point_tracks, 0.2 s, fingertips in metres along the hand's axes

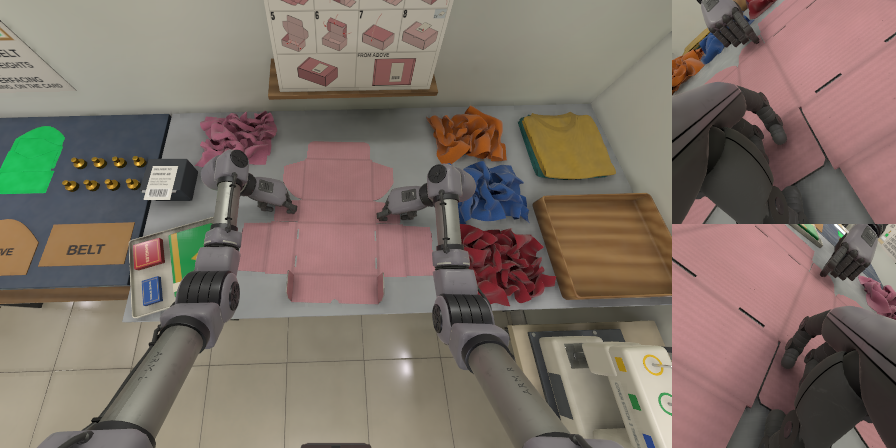R 177 -18 836, -8 36 93, -100 -6 -7, 25, tips 17 19 108, 23 74 109, 5 43 74, -11 40 66, -27 37 59. L -172 -42 845, 9 37 93, -100 1 9, 26, tips 16 -18 108, 23 -74 110, 5 -44 74, -11 -40 66, -27 -37 60. Base. Head 0 69. Camera 1571, 0 -36 -93
0: (404.6, 200.3, 0.724)
1: (399.2, 217.5, 0.837)
2: (384.9, 216.6, 0.834)
3 thumb: (0.017, 0.019, 0.108)
4 index: (0.023, 0.074, 0.109)
5 middle: (0.005, 0.043, 0.074)
6 ring: (-0.011, 0.040, 0.066)
7 little: (-0.027, 0.037, 0.059)
10: (268.0, 191.2, 0.734)
11: (273.0, 209.6, 0.847)
12: (287.2, 209.4, 0.843)
13 thumb: (0.016, -0.018, 0.108)
14 index: (0.023, -0.074, 0.110)
15 middle: (0.005, -0.044, 0.074)
16 ring: (-0.011, -0.040, 0.066)
17 little: (-0.027, -0.037, 0.060)
base: (0.000, 0.000, 0.000)
head: (0.000, 1.200)

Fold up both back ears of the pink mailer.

0: (402.1, 201.7, 0.727)
1: (397.0, 218.7, 0.841)
2: (382.7, 217.8, 0.837)
3 thumb: (0.016, 0.018, 0.108)
4 index: (0.023, 0.075, 0.110)
5 middle: (0.005, 0.043, 0.075)
7 little: (-0.027, 0.037, 0.060)
10: (270.2, 192.7, 0.737)
11: (275.0, 210.8, 0.850)
12: (289.1, 210.6, 0.846)
13 thumb: (0.015, -0.019, 0.108)
14 index: (0.023, -0.075, 0.111)
16 ring: (-0.011, -0.040, 0.065)
head: (-0.002, 1.200)
